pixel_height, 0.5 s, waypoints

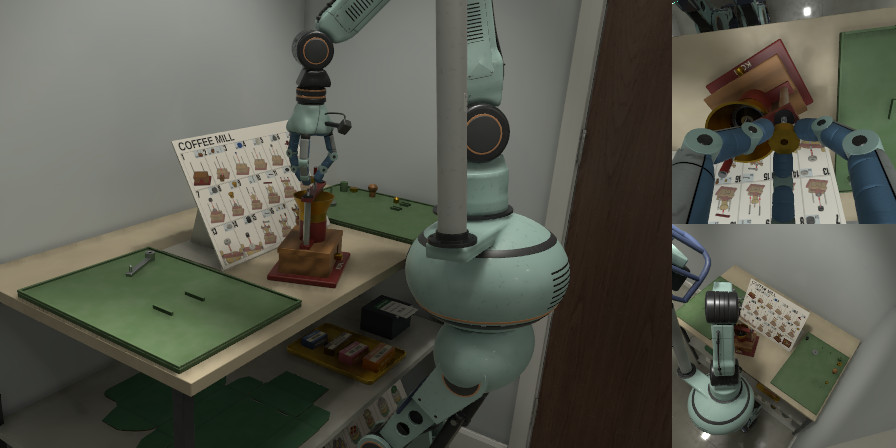R -37 335 1303, 1 100 0, -94 1 -33, 21, tips 0 -18 146, 16 9 146, -17 9 146. Base. Camera 563, 2 32 95, 100 -6 0

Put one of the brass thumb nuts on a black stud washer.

R307182214499498500485t500505498i493497497m508495497 B500500500
